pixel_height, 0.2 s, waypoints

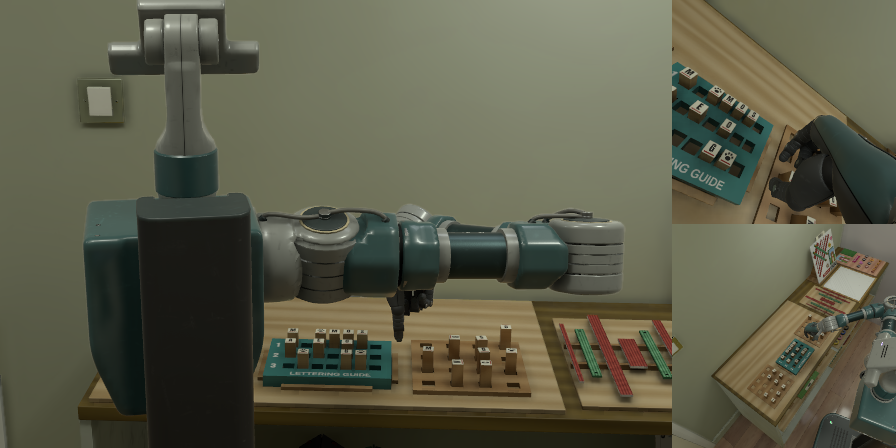R 106 731 1698, 0 100 -1, 10 1 100, 12, tips 15 28 124, 15 66 125, 6 43 73, -10 40 64, -22 40 59. Base. Camera 830, 0 31 95, 100 0 0

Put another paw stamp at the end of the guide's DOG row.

R466327098499498500499t500500500i500499500m499500499r500500501l501500500 B500500500
